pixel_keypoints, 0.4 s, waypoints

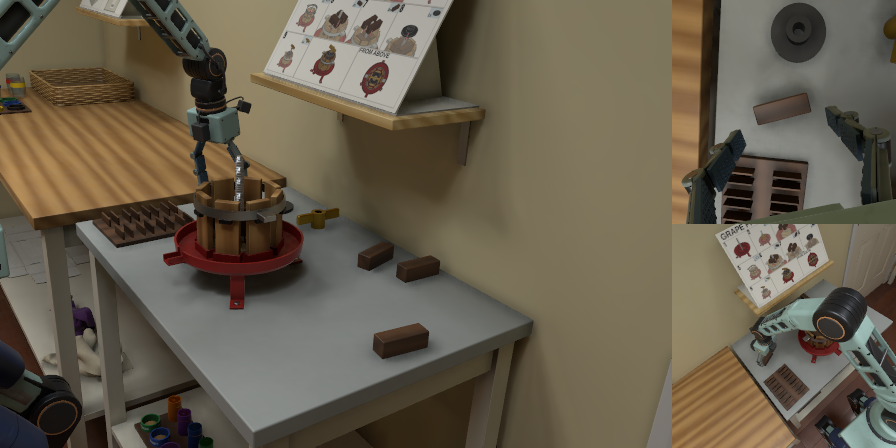R -252 -83 1459, 5 86 50, 84 24 -49, 108. Base. Camera 550, 5 -93 -37

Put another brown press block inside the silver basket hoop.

R382395514368458513411476514 B500500500
